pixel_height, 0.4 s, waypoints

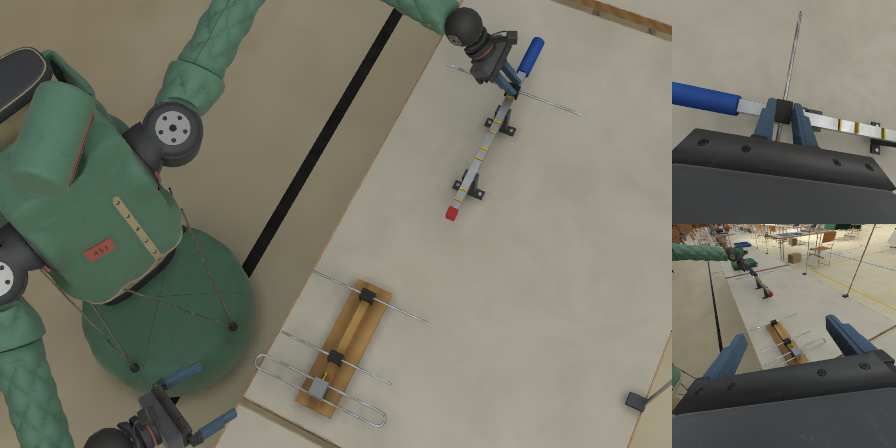R -345 1517 353, 77 28 57, 62 -17 -76, 110. L 293 1760 1142, 60 74 -31, -46 0 -89, 23. Camera 1872, -7 91 41, 100 8 0

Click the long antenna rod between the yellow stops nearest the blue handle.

R210391356500500500500 L511089096499500500478
